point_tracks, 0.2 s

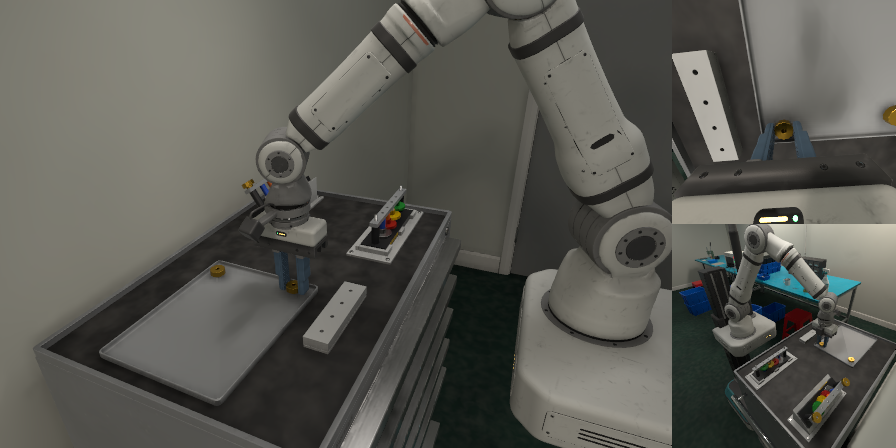R -71 100 760, 2 89 46, -91 -17 39, 25. Base. Camera 457, -2 -89 -46
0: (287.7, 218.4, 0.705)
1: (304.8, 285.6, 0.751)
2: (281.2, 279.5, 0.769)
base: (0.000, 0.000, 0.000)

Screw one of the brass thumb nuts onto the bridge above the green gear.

0: (291.6, 197.0, 0.699)
1: (301.7, 264.4, 0.750)
2: (291.1, 261.9, 0.758)
